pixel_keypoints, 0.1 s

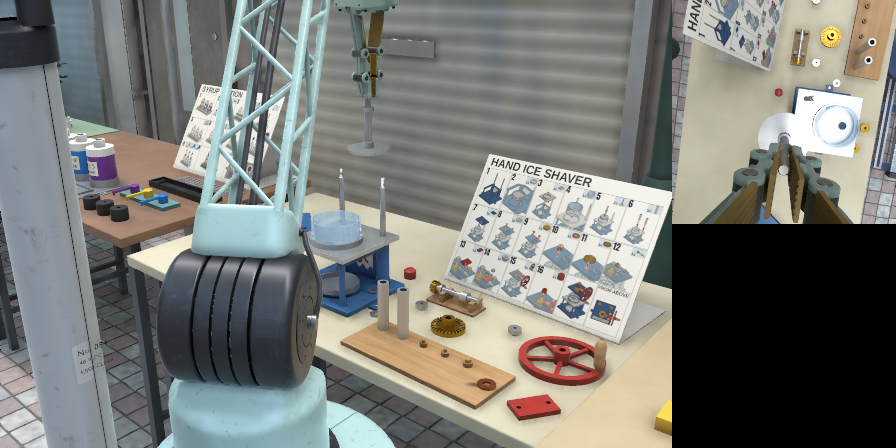R 68 -294 1527, 3 93 36, -68 28 -67, 11. Base. Camera 686, -3 -94 -35

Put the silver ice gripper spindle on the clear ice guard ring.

R523205484526292481520294486
